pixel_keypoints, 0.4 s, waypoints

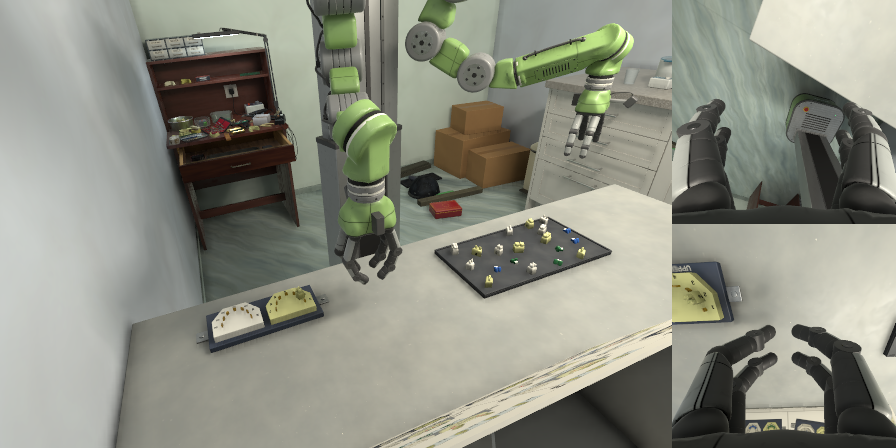R 59 82 677, 7 86 51, 94 -23 26, 17, tips 18 -16 146, 18 17 146, -18 17 146, -18 -16 146. L 688 -222 1039, 8 86 51, -66 42 -62, 126, tips 18 74 147, 18 -74 147, -18 -74 147, -18 74 147. Base. Camera 504, -7 -86 -50

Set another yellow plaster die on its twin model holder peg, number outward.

R617469503602555514620556493t500501500i500500500m500500499r500500500 L755314500737392500750369500 B500500500
